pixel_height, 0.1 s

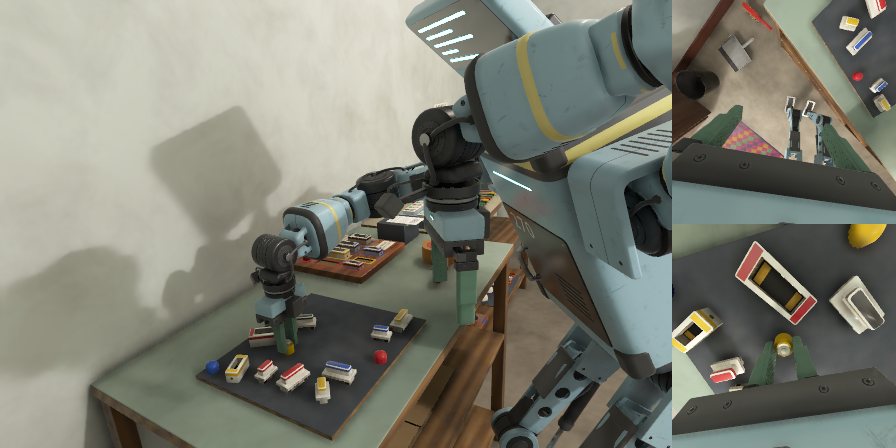R -149 507 793, 0 100 0, 55 0 83, 24. L 132 271 517, 0 100 0, -2 0 100, 110. Base. Camera 539, -3 30 95, 100 9 0

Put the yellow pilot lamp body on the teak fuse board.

R285330060500500500476 B500500500
